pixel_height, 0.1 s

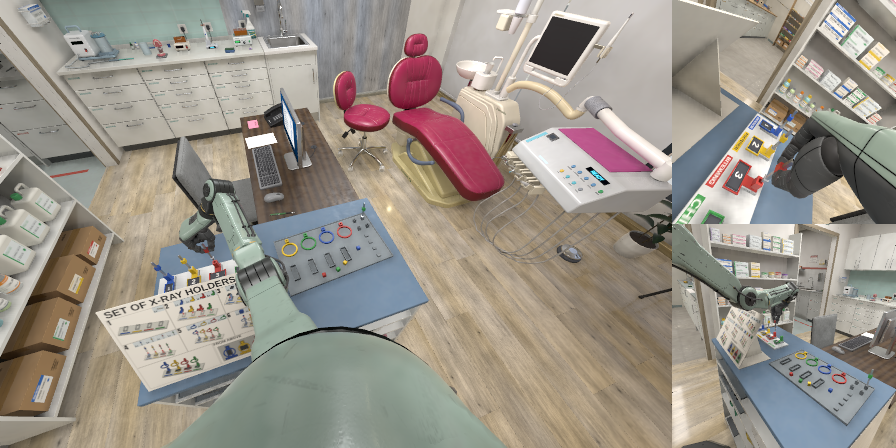R -467 719 480, -1 100 -2, -96 -2 -27, 1, tips 20 42 149, 21 70 151, 8 54 78, -14 51 69. Base. Camera 871, 0 77 64, 100 0 0

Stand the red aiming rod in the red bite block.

R204248148500499501499t501508498i501492498m500500500r500499500 B500500500
